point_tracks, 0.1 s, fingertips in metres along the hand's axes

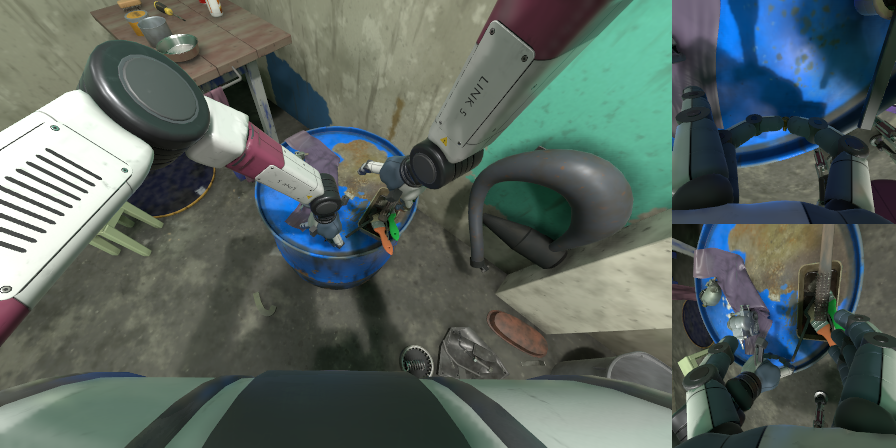R 118 -93 552, -15 0 99, 84 53 13, 109, tips 0 -64 145, 23 63 147, 0 62 147, -23 62 147. L -28 44 708, 0 47 88, 73 60 -32, 3, tips 0 13 129, 23 -90 140, 0 -8 130, -23 -90 140. Camera 665, 0 -47 -88
0: (406.2, 173.8, 0.433)
1: (361.6, 169.7, 0.543)
2: (404.5, 199.1, 0.560)
3 thumb: (0.000, -0.064, 0.145)
4 index: (0.023, 0.063, 0.147)
5 middle: (0.000, 0.062, 0.147)
6 ring: (-0.023, 0.062, 0.147)
10: (324.4, 218.5, 0.602)
11: (328.7, 239.5, 0.705)
12: (323.4, 234.9, 0.712)
13 thumb: (0.000, 0.013, 0.129)
14 index: (0.023, -0.090, 0.140)
15 middle: (0.000, -0.008, 0.130)
16 ring: (-0.023, -0.090, 0.140)

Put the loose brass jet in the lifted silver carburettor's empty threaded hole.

0: (406.2, 173.9, 0.433)
1: (361.5, 169.7, 0.543)
2: (404.6, 199.2, 0.560)
5 middle: (0.000, 0.063, 0.147)
6 ring: (-0.023, 0.063, 0.147)
10: (324.6, 216.6, 0.591)
11: (328.6, 237.9, 0.694)
12: (323.9, 233.9, 0.701)
13 thumb: (0.000, 0.011, 0.128)
14 index: (0.023, -0.092, 0.137)
15 middle: (0.000, -0.004, 0.128)
16 ring: (-0.023, -0.093, 0.137)
